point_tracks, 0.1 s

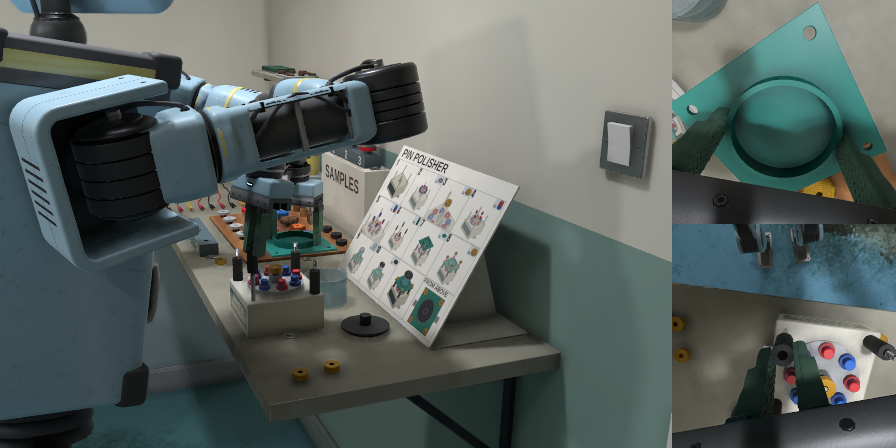R -136 39 1229, -13 98 17, -66 -21 72, 17. L -86 26 1537, 0 96 28, -91 -12 39, 92. Base. Camera 529, 1 -96 -27
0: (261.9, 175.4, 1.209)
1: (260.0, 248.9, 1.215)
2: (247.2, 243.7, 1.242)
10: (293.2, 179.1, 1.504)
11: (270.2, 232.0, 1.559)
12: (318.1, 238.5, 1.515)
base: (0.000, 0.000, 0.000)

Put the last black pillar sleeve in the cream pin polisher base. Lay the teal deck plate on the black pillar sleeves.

0: (262.1, 190.4, 1.215)
1: (259.5, 263.2, 1.223)
2: (248.0, 258.2, 1.247)
10: (293.2, 179.1, 1.504)
11: (271.4, 232.1, 1.557)
12: (317.0, 238.4, 1.516)
